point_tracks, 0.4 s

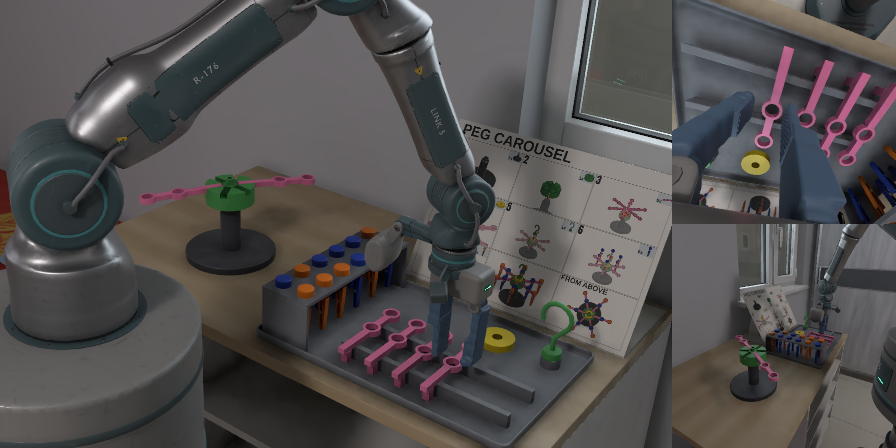R 161 184 1404, -5 90 44, -79 -30 54, 38. Base. Camera 835, 3 -90 -44
0: (450.2, 275.5, 1.352)
1: (458.7, 352.9, 1.388)
2: (426.1, 338.6, 1.419)
base: (0.000, 0.000, 0.000)

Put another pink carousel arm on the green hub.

0: (448.9, 292.6, 1.362)
1: (457.2, 368.9, 1.399)
2: (424.9, 354.3, 1.430)
